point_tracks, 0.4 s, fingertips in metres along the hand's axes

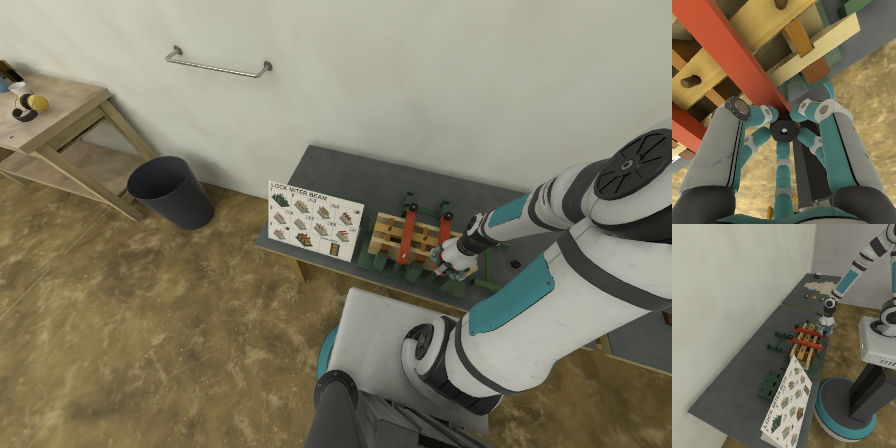R 372 142 776, 0 51 86, -27 83 -49, 35, tips 0 -25 145, 24 -8 146, 14 21 146, -16 20 145, -24 -9 145. Base. Camera 950, 0 -50 -86
0: (460.8, 250.2, 0.673)
1: (444.4, 257.2, 0.789)
2: (443.8, 272.1, 0.762)
3 thumb: (0.000, -0.025, 0.145)
4 index: (0.024, -0.008, 0.146)
5 middle: (0.014, 0.021, 0.146)
6 ring: (-0.016, 0.020, 0.145)
7 little: (-0.024, -0.009, 0.145)
base: (0.000, 0.000, 0.000)

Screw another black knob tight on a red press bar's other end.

0: (460.8, 250.3, 0.673)
1: (443.4, 256.8, 0.791)
2: (444.8, 272.8, 0.761)
3 thumb: (0.000, -0.026, 0.144)
4 index: (0.025, -0.006, 0.145)
5 middle: (0.014, 0.022, 0.145)
6 ring: (-0.018, 0.021, 0.145)
7 little: (-0.025, -0.010, 0.145)
